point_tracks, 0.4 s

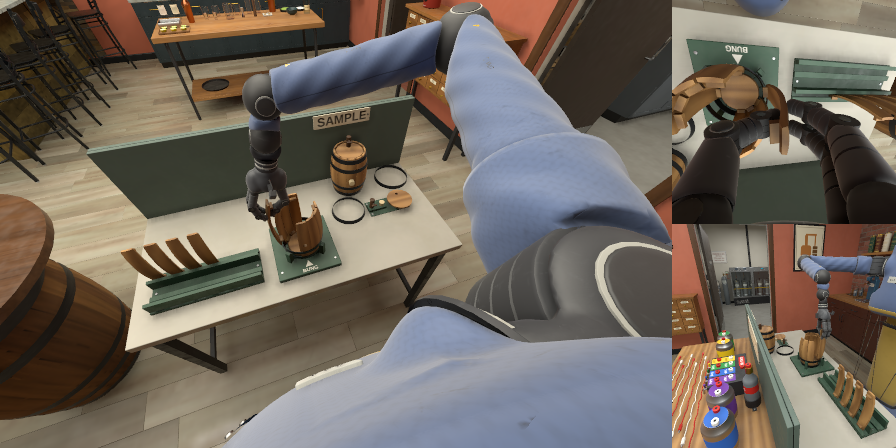R -219 -38 798, -18 66 73, -93 13 -34, 3, tips 0 -14 176, 15 11 178, -15 13 177. Base. Camera 889, 0 -62 -79
0: (265.9, 182.1, 0.710)
1: (270.5, 210.7, 0.802)
2: (263.1, 211.5, 0.794)
3: (0.000, -0.014, 0.176)
4: (0.015, 0.011, 0.178)
5: (-0.015, 0.013, 0.177)
base: (0.000, 0.000, 0.000)

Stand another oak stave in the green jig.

0: (269.9, 179.4, 0.730)
1: (273.0, 207.8, 0.821)
2: (266.8, 208.4, 0.814)
3: (0.000, 0.008, 0.164)
4: (0.015, -0.007, 0.170)
5: (-0.015, -0.004, 0.170)
